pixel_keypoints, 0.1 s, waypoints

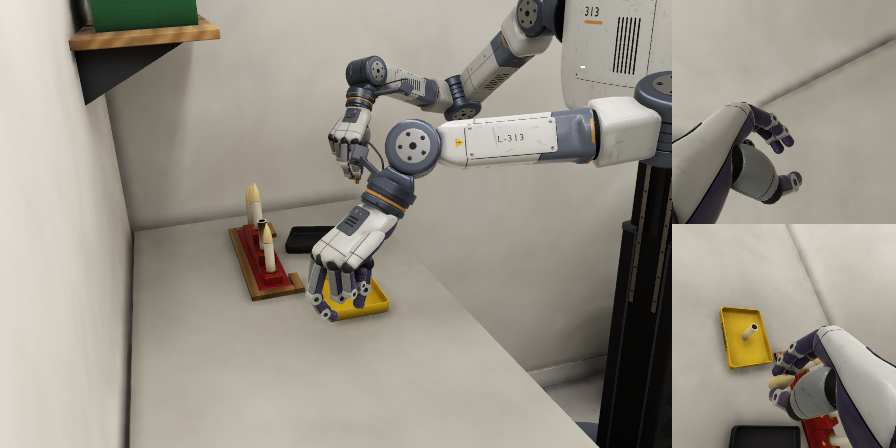R 46 -115 1410, 5 92 38, -43 36 -83, 11, tips 15 34 124, 23 61 125, 6 60 125, -10 43 56, -22 41 51. L 10 106 853, 5 92 38, 86 -24 45, 30, tips 15 -24 125, 24 -69 125, 6 -69 125, -10 -40 66, -22 -39 59. Base. Camera 648, -5 -92 -38

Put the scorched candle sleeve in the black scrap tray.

R518339501522419497518422504t500513496i499493498m500493498r500500500l501499501 L502492501521609500492624502t500500500i500500501m500500501r500500500l500500500 B500500471
